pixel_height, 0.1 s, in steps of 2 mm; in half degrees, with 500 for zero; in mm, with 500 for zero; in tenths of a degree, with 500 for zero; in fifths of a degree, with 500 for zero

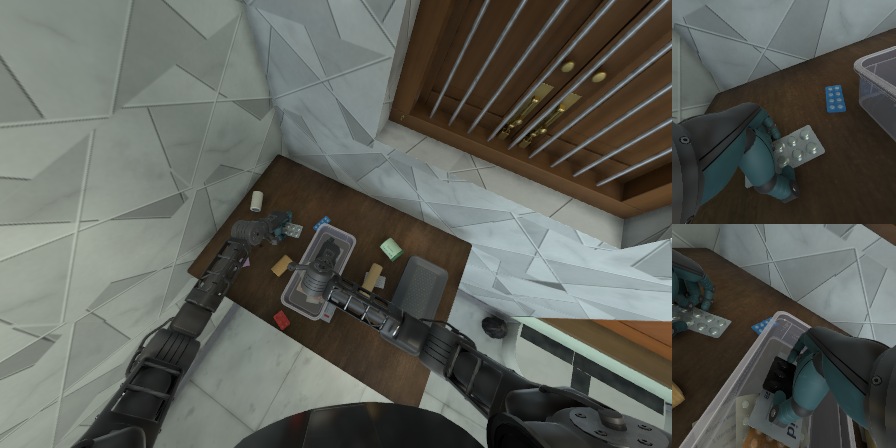R -43 817 192, -12 99 4, 45 2 89, 31, tips 16 15 108, 16 78 107, 6 43 68, -10 41 60. L -192 849 309, 20 98 -8, -28 -2 -96, 30, tips 16 -16 107, 16 -78 107, 6 -43 74, -10 -40 66. Base. Head -6 69. Camera 1606, 0 93 36, 100 0 0

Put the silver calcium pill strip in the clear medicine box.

R323256391500500500499t500500504i500501505m500500502r500499502 L288229376499500500495t500497500i500503501m500500500r500500500 B500500500 E500500
